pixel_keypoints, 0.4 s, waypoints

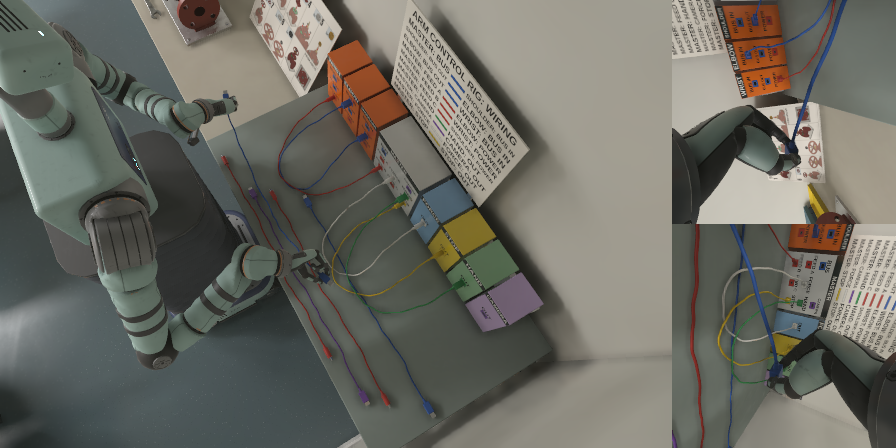R -32 131 1117, 58 67 45, 64 -72 25, 6, tips 13 25 104, 13 50 105, 6 38 53. L -316 -356 1283, -13 -50 85, -99 16 -6, 7, tips 12 -25 104, 13 -50 105, 6 -37 56. Base. Camera 2058, 1 -32 -95

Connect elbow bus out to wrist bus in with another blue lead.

R457530500484580501489571499t501511497i502490496m500500500 L387333500387317500394315500t500496499i501504499m500500499 B504568499
